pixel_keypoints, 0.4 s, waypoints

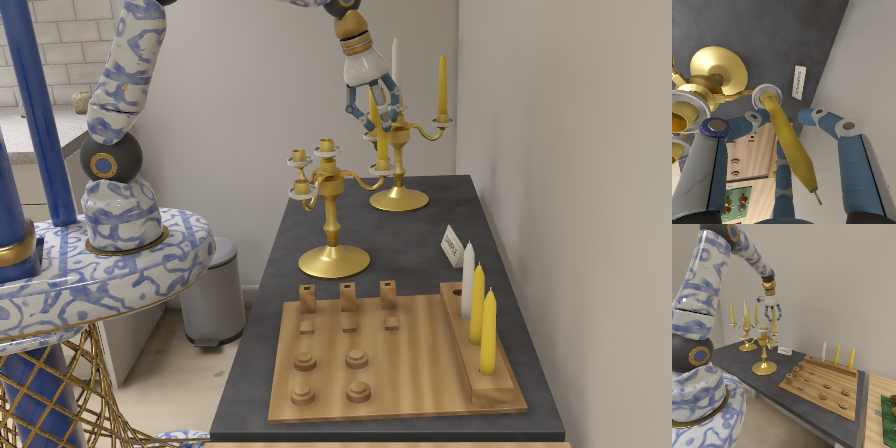R 93 -205 1325, 33 85 42, 89 -14 -43, 38, tips 0 -27 147, 23 13 146, -24 13 147. Base. Camera 653, -6 -92 -40

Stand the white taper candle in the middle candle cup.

R528174460531271463563259460t500496500i504502501m497502500 B500500500
